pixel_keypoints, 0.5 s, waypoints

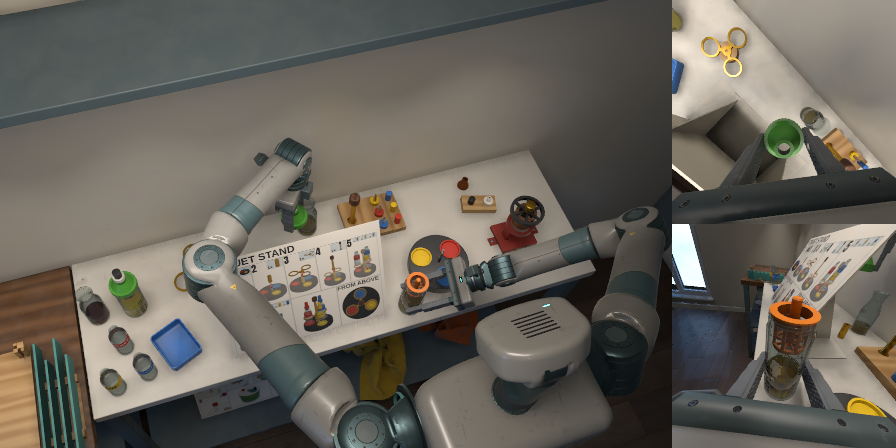R 192 198 1766, -90 31 30, -14 -87 48, 60. L -107 -22 1696, -4 49 87, 30 -83 48, 66. Base. Camera 1678, 4 -49 -87

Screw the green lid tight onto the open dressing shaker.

R614590500574628501568592498 L501429445504451447494489449 B500500500
